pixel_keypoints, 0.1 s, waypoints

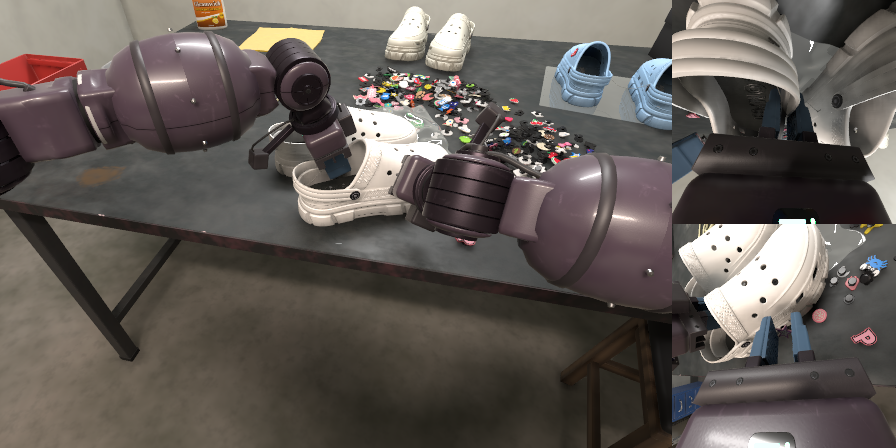R 117 -53 525, -4 -15 99, 92 38 9, 20. L 0 -98 609, 29 51 81, -29 -76 58, 12. Camera 403, 0 -73 -68

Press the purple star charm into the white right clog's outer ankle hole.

R606464512562429495575433497 L475328500497404496501416507
